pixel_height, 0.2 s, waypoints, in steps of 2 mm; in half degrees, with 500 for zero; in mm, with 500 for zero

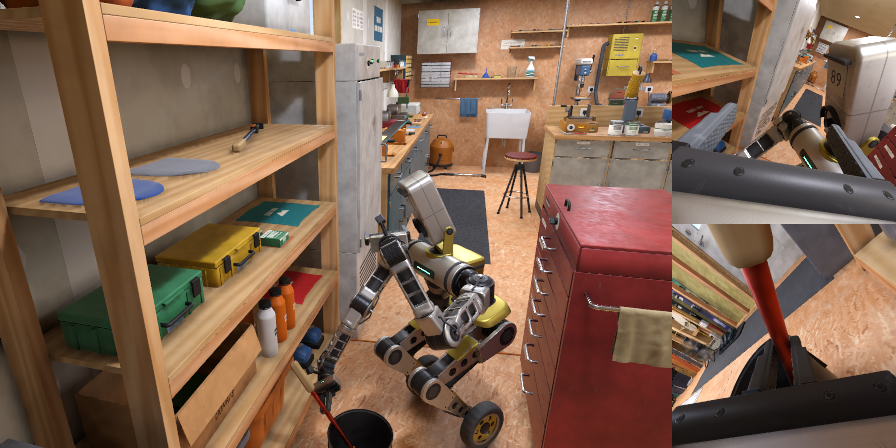R -63 1212 1319, -1 20 -98, -82 55 12, 17. L 150 523 1353, 0 7 100, 99 -13 1, 110. Camera 1539, -1 34 94, 100 2 0

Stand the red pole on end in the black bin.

R324409161500500500483 L384231508
